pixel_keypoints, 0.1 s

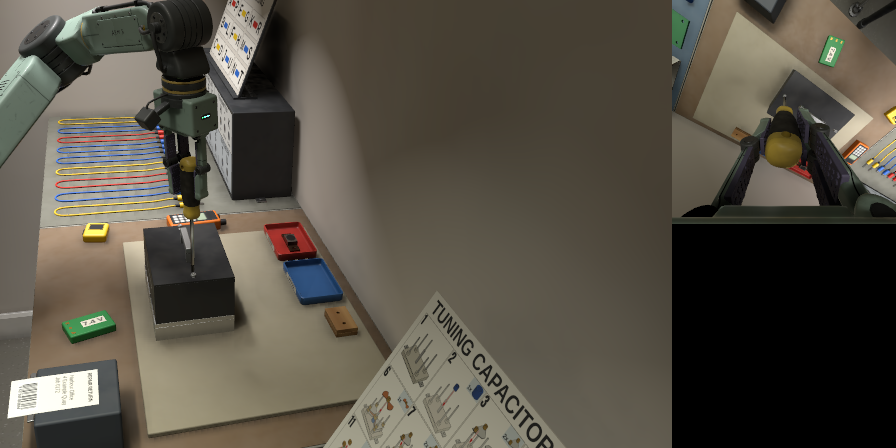R -226 -63 1105, -4 88 48, -79 -32 52, 32. Base. Camera 750, 7 -89 -45

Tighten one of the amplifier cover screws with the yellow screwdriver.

R351331500368443509343436492 B500500500
